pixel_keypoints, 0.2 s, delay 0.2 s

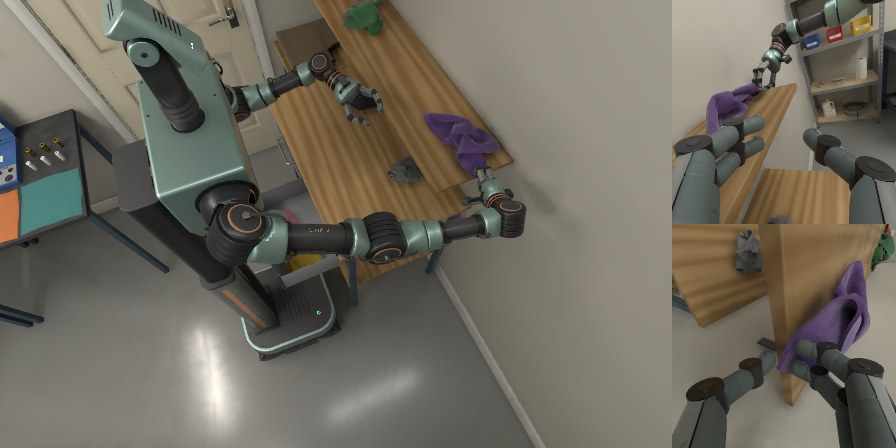R 421 -132 1121, 3 -51 86, -25 -83 -49, 16, tips 0 -16 145, 12 19 147, -12 14 147. L 113 -338 1194, 67 71 -20, -70 70 12, 36, tips 0 27 146, 12 -26 147, -12 -26 147. Base. Camera 2148, -6 -44 -90

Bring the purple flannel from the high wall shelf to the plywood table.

R656457496643434493642425499t500508500i500492500m500491500 L509299500528348500543324500t500501500i500500500m500500500 B500500500
